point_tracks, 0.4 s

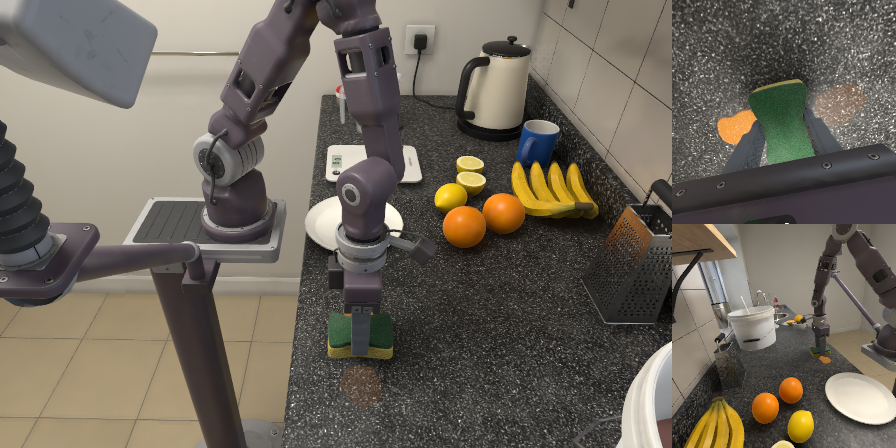R 35 161 715, 1 81 59, -2 59 -81, 50. Camera 584, 0 -80 -60
0: (360.4, 270.5, 0.644)
1: (357.8, 312.6, 0.743)
2: (358.9, 348.9, 0.686)

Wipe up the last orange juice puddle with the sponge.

0: (359.0, 242.0, 0.695)
1: (356.6, 284.8, 0.794)
2: (357.5, 315.6, 0.739)
